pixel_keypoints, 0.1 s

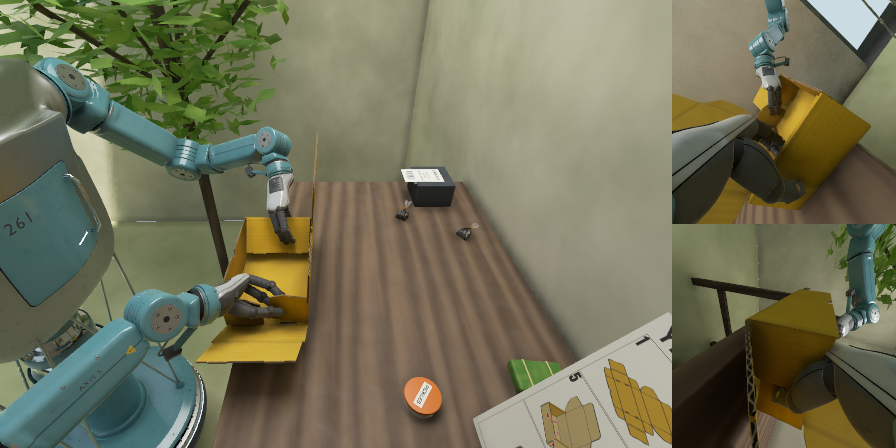R -113 164 647, 82 44 36, -2 -61 79, 0, tips 13 40 124, 23 53 126, 3 52 126. L -114 21 815, 28 85 44, 0 -46 89, 48, tips 15 -18 125, 21 -78 125, 4 -82 125. Base. Camera 562, 1 -80 -60

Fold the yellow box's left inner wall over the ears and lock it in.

R384593505441636501443619508t502526488i497486494m501493496 L434450503454505504452523514t500499501i500501501m500499500 B500500500
